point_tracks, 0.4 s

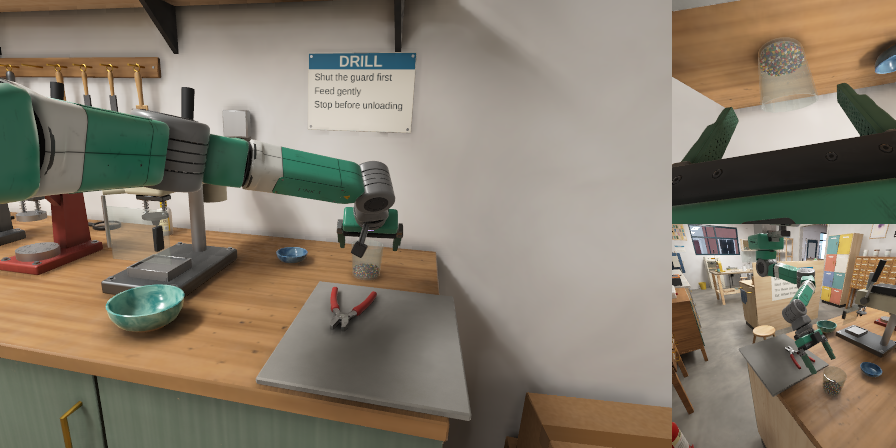R 76 45 902, 4 50 87, -100 -5 8, 110. Camera 1239, 3 -96 -26
0: (369.6, 216.0, 0.798)
1: (396.2, 244.2, 0.897)
2: (339.8, 241.1, 0.907)

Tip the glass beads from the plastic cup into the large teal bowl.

0: (368.5, 229.0, 0.847)
1: (393.8, 254.4, 0.946)
2: (340.3, 251.3, 0.956)
